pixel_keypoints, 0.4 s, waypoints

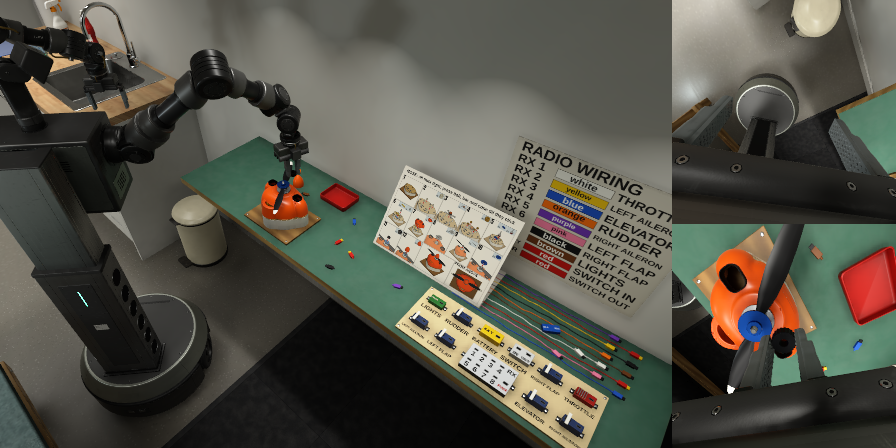R -153 -186 1517, -1 72 69, 86 -35 38, 25. L -883 -464 1674, 0 72 69, 99 -7 8, 110. Base. Camera 1113, 0 -72 -69

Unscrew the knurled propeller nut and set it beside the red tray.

R466381516463423521472424509 L264278500 B500500500
